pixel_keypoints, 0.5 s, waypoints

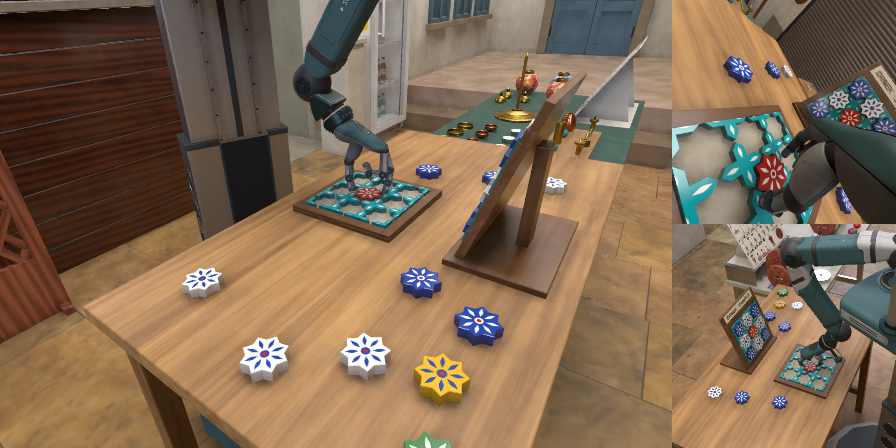R 70 -81 851, 1 94 33, 97 7 -24, 37, tips 15 11 125, 15 82 125, 6 43 74. Base. Camera 392, -4 -87 -49

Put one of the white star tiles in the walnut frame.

R552331485535420485565421487t500500500i500500500m500500500 B500500500
